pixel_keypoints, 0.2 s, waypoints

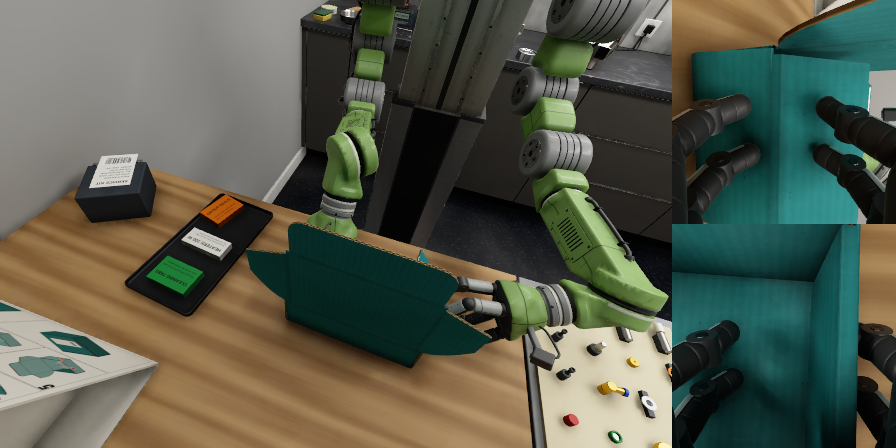R -38 119 595, -25 92 29, -95 -29 9, 58, tips 19 -36 146, 18 38 147, -18 36 147, -18 -38 147. L 163 150 507, -95 18 24, -29 -75 -60, 41, tips 18 28 146, 18 -29 147, -18 -24 146, -18 29 146. Base. Camera 1427, 9 -68 -73

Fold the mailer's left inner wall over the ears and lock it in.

R496514521495606524464590519t500500500i500485497m500499500r500497502 L669609500588630510598659494t500500500i500501500m500488503r500500500
